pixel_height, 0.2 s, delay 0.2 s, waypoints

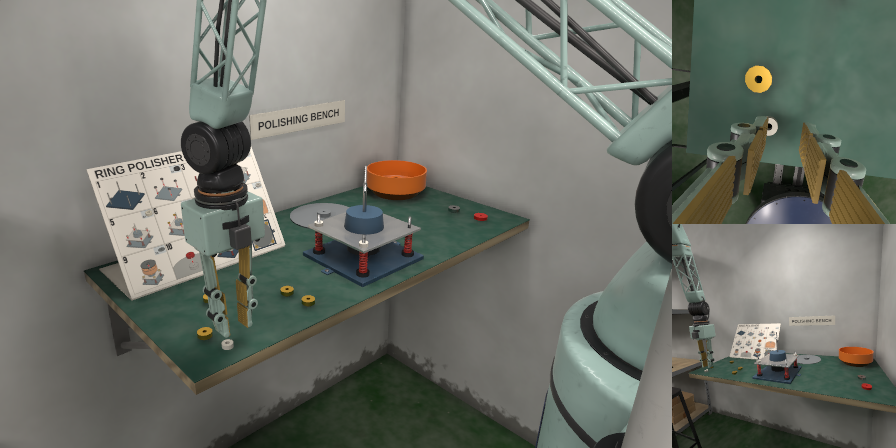R -190 568 875, 1 100 1, 74 -2 67, 37. Base. Camera 625, 0 39 92, 100 -1 0

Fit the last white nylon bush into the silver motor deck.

R225323051499500502500 B500500500
